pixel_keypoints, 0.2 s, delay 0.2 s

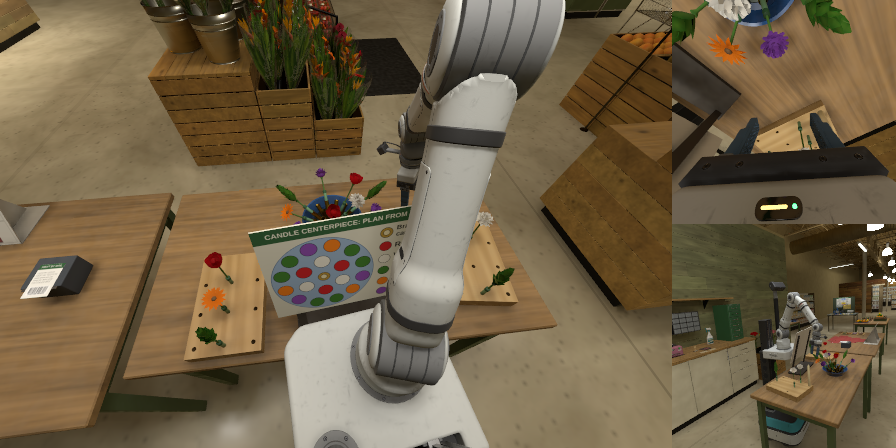R 223 -88 783, 14 65 74, 46 -71 53, 73. Base. Head -14 54. Camera 830, 0 -59 -81

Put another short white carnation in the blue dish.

R610420492605484489608451492 B500500500
